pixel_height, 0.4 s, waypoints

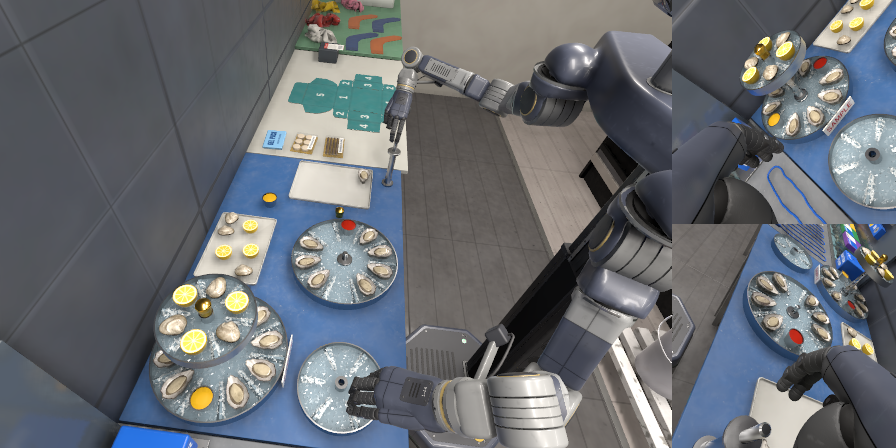R 258 681 1079, 0 100 0, -35 0 -94, 61, tips 15 9 124, 23 85 125, 6 85 125, -10 40 66, -22 39 59. L 130 606 178, 0 100 0, 90 0 -43, 96, tips 15 12 123, 21 -106 124, 4 -106 125, -13 -107 122, -28 -104 102. Base. Camera 910, 5 73 68, 100 -6 0

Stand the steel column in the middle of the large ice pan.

R394148167497500502501t500500500i500500500m500500500r500500500l500500500 L393404305 B500500500
